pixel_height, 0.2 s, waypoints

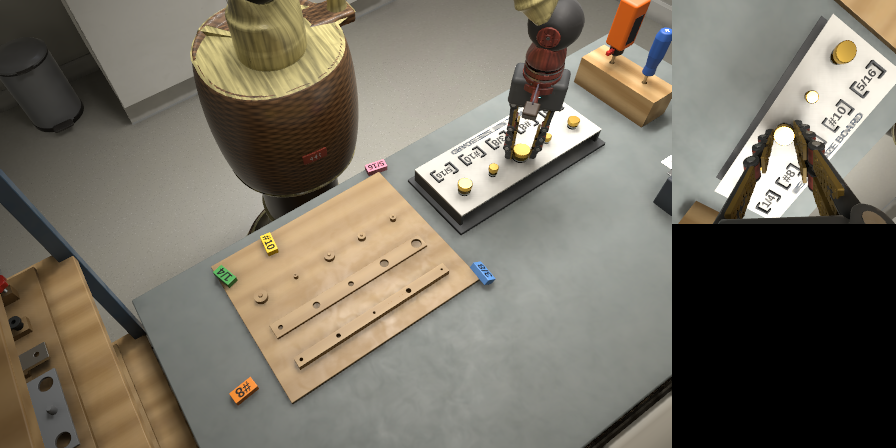R 292 813 741, 0 100 0, -94 0 35, 31. Base. Camera 891, -8 81 58, 100 9 0

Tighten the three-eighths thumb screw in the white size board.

R521146076500559500469 B500500500
